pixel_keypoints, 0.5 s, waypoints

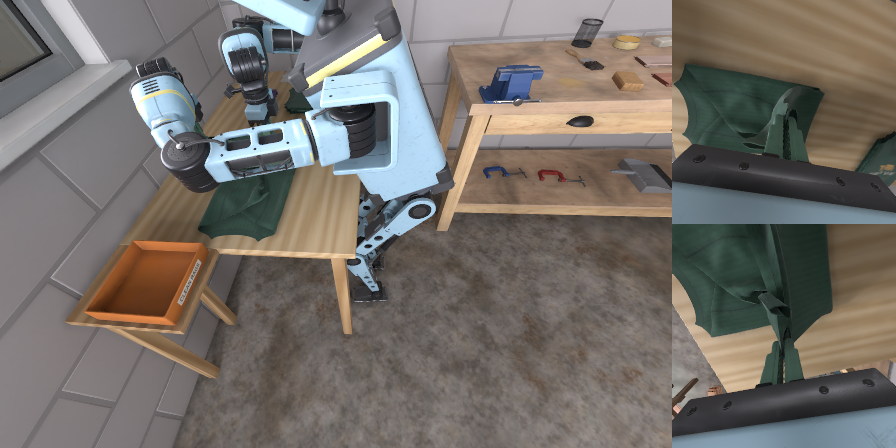R -199 -265 848, 8 58 81, 10 -82 57, 4. L -421 -266 878, 10 49 87, 9 -87 48, 5. Base. Camera 1481, -8 -63 -77

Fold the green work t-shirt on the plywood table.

R418344479430399485432393479 L338357476364392485360405483 B500500500
